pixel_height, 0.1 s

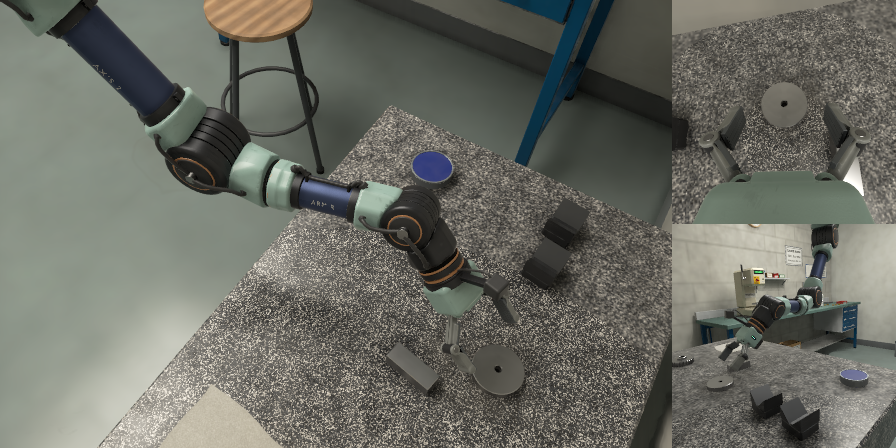R 230 834 358, 54 67 -51, -69 0 -73, 96. Base. Camera 897, 0 82 57, 100 0 0

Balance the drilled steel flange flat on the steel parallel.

R490346059500500500500 B500500500
